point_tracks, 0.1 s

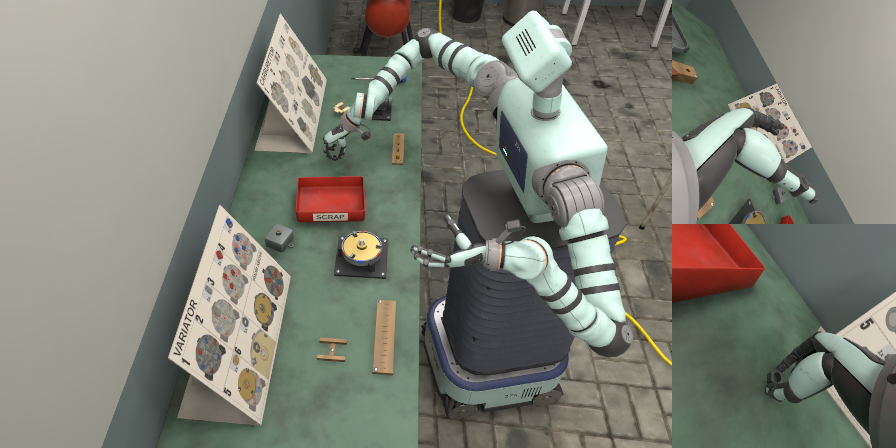R -6 -219 1965, 3 69 72, -100 6 -2, 11, tips 13 21 105, 13 53 106, 5 36 63. L 199 21 1270, -70 -60 39, 71 -66 24, 81, tips 13 10 103, 18 -89 104, 3 -89 105. Base. Camera 1290, -3 -69 -73
0: (332.1, 124.8, 1.878)
1: (337.9, 154.6, 1.966)
2: (328.3, 155.1, 1.965)
3: (0.013, 0.021, 0.105)
4: (0.013, 0.053, 0.106)
5: (0.005, 0.036, 0.063)
10: (476.1, 269.6, 1.223)
11: (446.8, 217.2, 1.282)
12: (414.3, 249.4, 1.258)
13: (0.013, 0.010, 0.103)
14: (0.018, -0.089, 0.104)
15: (0.003, -0.089, 0.105)
base: (0.000, 0.000, 0.000)

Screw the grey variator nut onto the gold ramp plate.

0: (332.0, 124.8, 1.878)
1: (336.2, 154.7, 1.966)
2: (330.0, 155.0, 1.965)
3: (0.013, 0.023, 0.104)
4: (0.013, 0.049, 0.105)
5: (0.005, 0.036, 0.062)
10: (476.0, 269.7, 1.223)
11: (446.7, 217.2, 1.282)
12: (414.2, 249.4, 1.258)
